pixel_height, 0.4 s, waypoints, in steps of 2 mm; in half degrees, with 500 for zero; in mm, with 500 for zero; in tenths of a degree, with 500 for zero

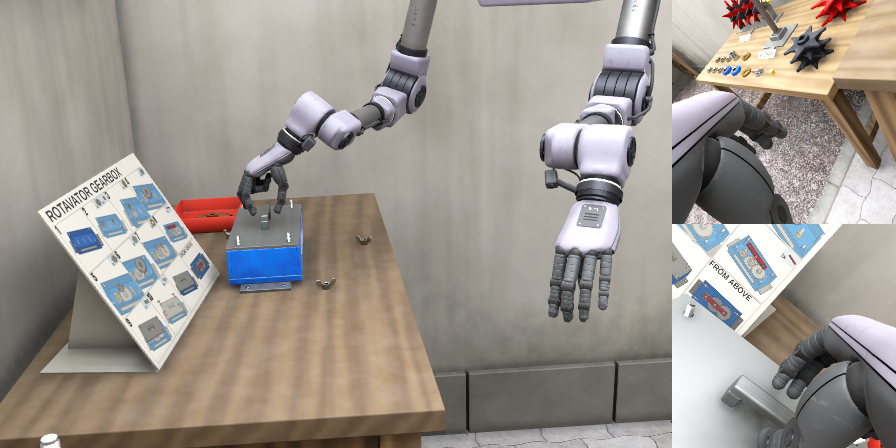R -173 428 1558, -4 100 1, -100 -4 -8, 36, tips 15 21 124, 23 72 126, 5 72 125, -11 40 66, -27 37 59. L 321 440 1032, 0 100 0, 53 0 85, 96, tips 15 12 123, 26 -105 124, 5 -106 125, -16 -106 122, -40 -102 103. Base. Camera 1369, -2 29 96, 100 5 0

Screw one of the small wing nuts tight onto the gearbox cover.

R272200482501463499501t500499501i500500500m500500500r500501500l500500500 L572295465 B500500500
